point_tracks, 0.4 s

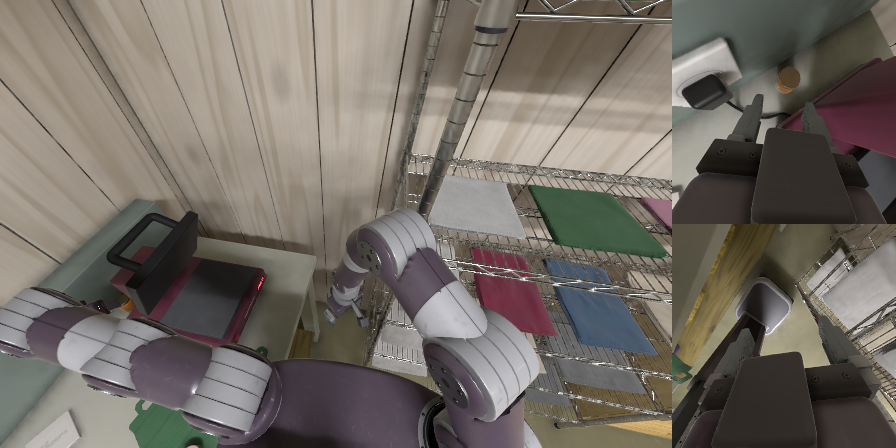R 22 276 763, -2 65 76, 75 -49 44, 94. L -729 272 763, -29 12 95, 81 -49 31, 57. Base. Camera 868, 0 -68 -74
0: (344.0, 294.3, 0.673)
1: (328.2, 322.9, 0.738)
2: (355.0, 299.5, 0.788)
10: (75.5, 319.3, 0.650)
11: (116.3, 302.3, 0.775)
12: (89.2, 317.1, 0.751)
base: (0.000, 0.000, 0.000)

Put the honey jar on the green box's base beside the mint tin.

0: (343.9, 294.1, 0.673)
1: (328.1, 322.8, 0.738)
2: (354.9, 299.4, 0.789)
10: (85.7, 313.8, 0.689)
11: (122.3, 298.6, 0.814)
12: (96.8, 313.1, 0.789)
